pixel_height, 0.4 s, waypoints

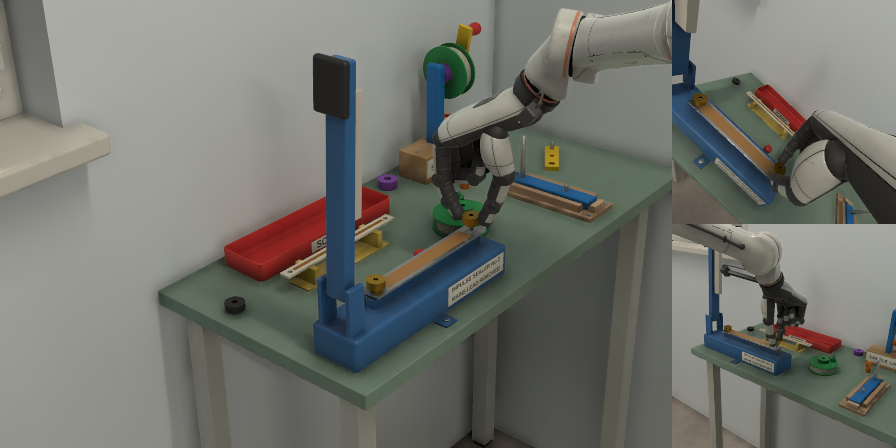R 165 726 1414, 0 100 1, -85 0 53, 8, tips 22 45 176, 23 86 178, 9 62 97, -14 57 86, -30 58 77. Camera 831, -2 46 89, 100 4 0

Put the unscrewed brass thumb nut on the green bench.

R470207108500500500492t501508498i501492498m500500494r499501496l500501496
